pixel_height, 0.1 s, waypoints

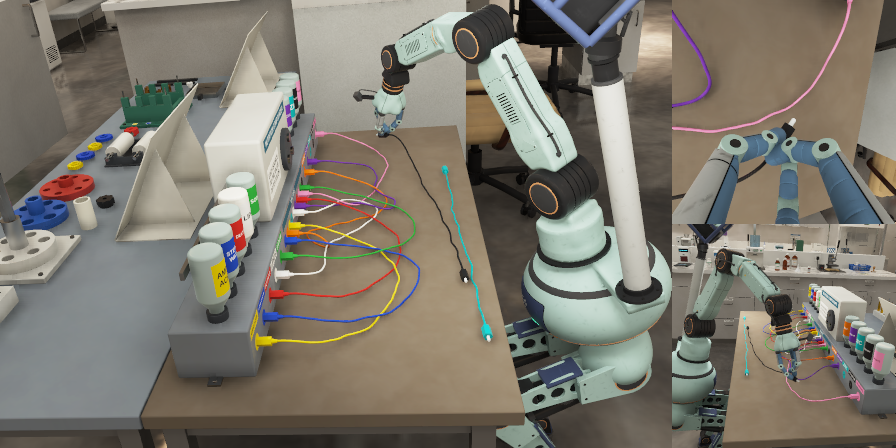R 75 687 1845, -20 92 35, 49 -21 84, 6, tips 0 -7 145, -11 -6 127, -7 12 149. Base. Camera 767, -4 47 88, 100 9 0

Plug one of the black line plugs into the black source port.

R366129079494473508494t500513492i501500501m510484492 B500500500
